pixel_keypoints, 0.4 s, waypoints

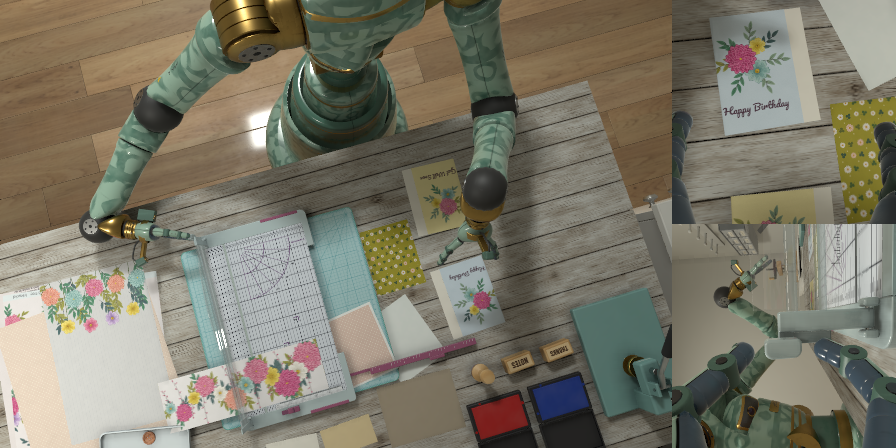R -279 24 980, 99 12 -3, 1 12 99, 28, tips 0 -20 96, 0 19 97. L 235 61 921, 5 66 75, -99 10 -3, 83, tips 0 50 96, 0 -49 97. Camera 1807, 1 -12 -99

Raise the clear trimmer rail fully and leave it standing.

R269493490323500465340509514t500473500i500527500 L641481500t500500501i500500500
